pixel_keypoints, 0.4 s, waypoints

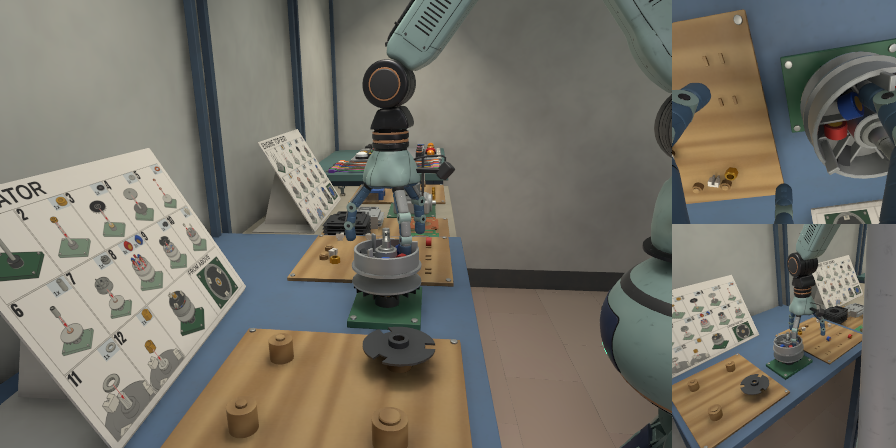R 96 21 818, 4 96 27, -76 21 -61, 131, tips 0 -73 147, 64 37 146, -63 36 147. Base. Camera 342, -4 -96 -27

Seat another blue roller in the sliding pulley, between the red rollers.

R553413496582503495524532499t500500500i499498501m500500500
